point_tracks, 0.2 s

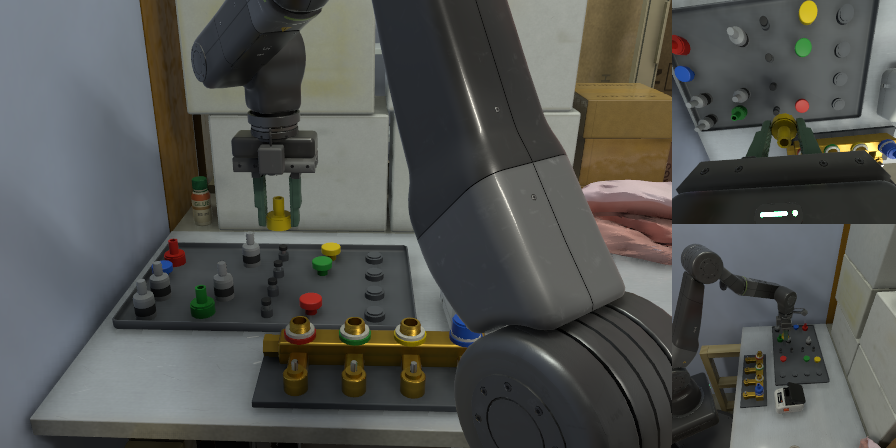R -81 -11 858, 1 92 39, 100 2 -7, 35. Base. Camera 1228, -1 -92 -39
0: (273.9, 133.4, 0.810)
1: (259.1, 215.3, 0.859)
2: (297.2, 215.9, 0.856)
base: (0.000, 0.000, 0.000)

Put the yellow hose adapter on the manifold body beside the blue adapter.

0: (298.0, 134.8, 0.782)
1: (294.0, 220.2, 0.828)
2: (308.8, 219.5, 0.829)
